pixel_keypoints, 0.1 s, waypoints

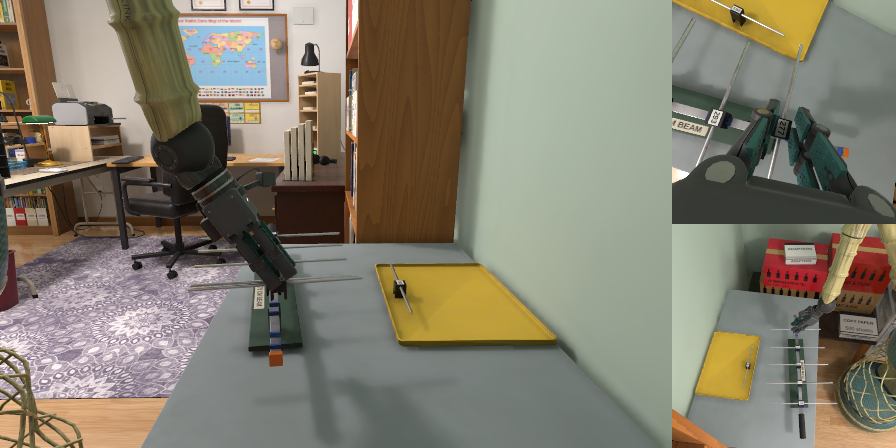R -94 71 675, 54 79 30, 16 25 -96, 23. Camera 383, 0 -97 -25

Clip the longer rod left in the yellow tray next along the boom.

R389485496435571479435577511
